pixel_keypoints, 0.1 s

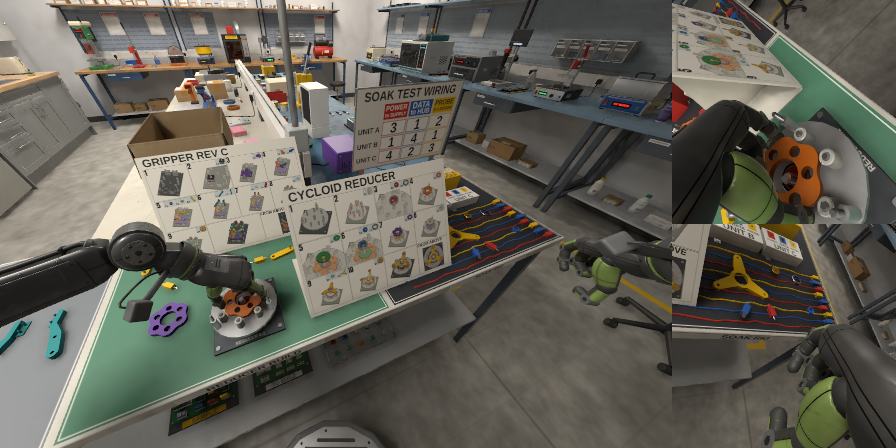R 441 111 425, 1 75 66, 26 -64 73, 23, tips 16 21 107, 17 74 108, 6 43 74, -10 40 66, -21 39 60. L -204 168 494, 0 72 69, -97 16 -17, 49, tips 15 -3 124, 15 -89 126, 6 -45 63, -10 -43 56, -22 -42 51. Base. Head 0 41. Camera 1399, 0 -75 -66

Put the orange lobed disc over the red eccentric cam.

R781518500736602495723570505t500500500i500500500m500500499r500500500l500500500 L390566505395617507420609502t500487500i501513500m500500500r500500500l500500500 B500500500 E501500
